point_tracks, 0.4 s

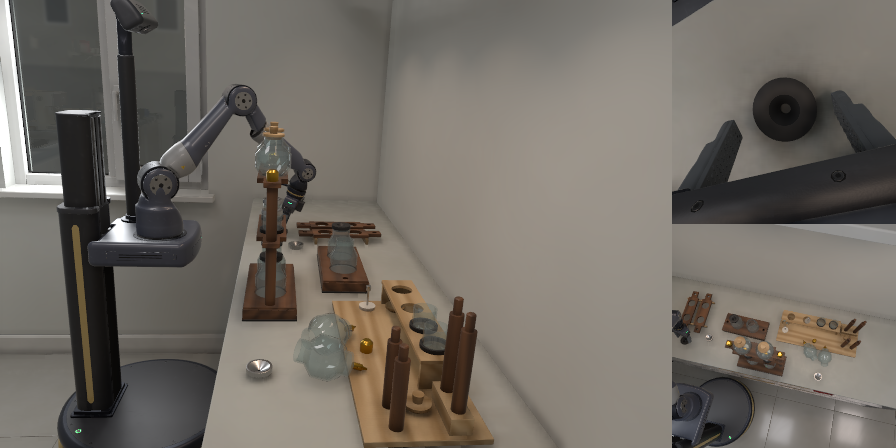R -198 4 1890, -39 87 29, 9 -27 96, 82. Base. Camera 1399, 5 -96 -28
0: (293.2, 195.1, 1.856)
1: (278.5, 228.0, 1.842)
2: (283.8, 220.4, 1.939)
base: (0.000, 0.000, 0.000)

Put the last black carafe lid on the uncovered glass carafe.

0: (291.3, 200.0, 1.862)
1: (277.5, 231.5, 1.862)
2: (281.2, 226.1, 1.930)
